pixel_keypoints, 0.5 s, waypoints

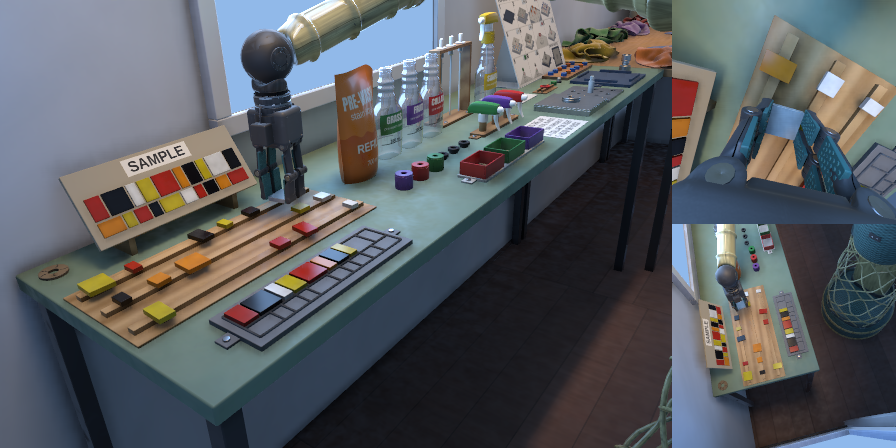R -97 -66 1008, 6 90 43, 86 17 -48, 40. Camera 414, -7 -90 -43

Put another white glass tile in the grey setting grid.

R481361398471471383502463424
